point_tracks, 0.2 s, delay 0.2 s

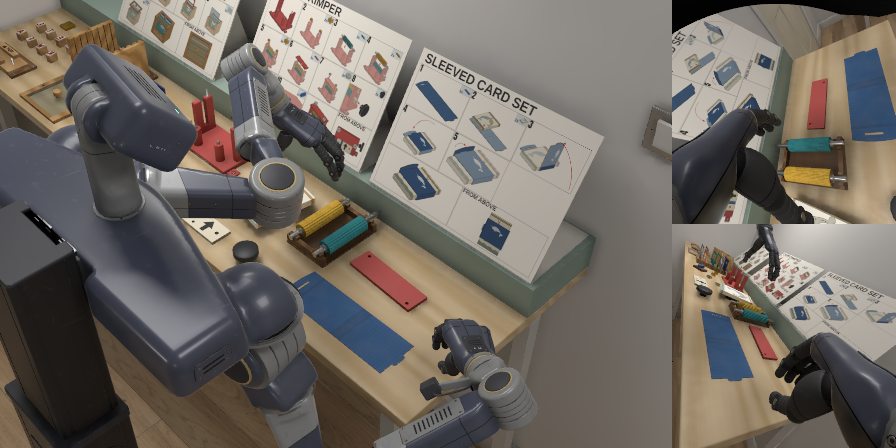R 179 220 1450, -20 37 91, -10 -93 35, 19, tips 15 30 124, 21 63 126, 4 64 125, -12 65 122, -27 67 109. L -63 -106 1689, 0 74 67, -96 -19 21, 96, tips 15 19 119, 21 -113 120, 4 -113 122, -13 -114 118, -28 -111 98. Base. Camera 2067, -1 -74 -67
0: (464.8, 335.8, 1.341)
1: (442.7, 364.7, 1.444)
2: (439.5, 342.0, 1.457)
3: (0.015, 0.030, 0.124)
4: (0.021, 0.063, 0.126)
5: (0.004, 0.064, 0.125)
6: (-0.012, 0.065, 0.122)
7: (-0.027, 0.067, 0.109)
10: (301.0, 118.7, 1.608)
11: (274.9, 163.8, 1.701)
12: (331.1, 174.0, 1.677)
13: (0.015, 0.019, 0.119)
14: (0.021, -0.113, 0.120)
15: (0.004, -0.113, 0.122)
16: (-0.013, -0.114, 0.118)
17: (-0.028, -0.111, 0.098)
base: (0.000, 0.000, 0.000)

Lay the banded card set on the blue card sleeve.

0: (448.3, 342.3, 1.374)
1: (421.9, 364.9, 1.478)
2: (414.2, 342.7, 1.486)
3: (0.015, 0.029, 0.124)
4: (0.021, 0.064, 0.126)
10: (285.5, 118.0, 1.656)
11: (264.9, 156.8, 1.760)
12: (311.4, 176.7, 1.713)
14: (0.021, -0.113, 0.121)
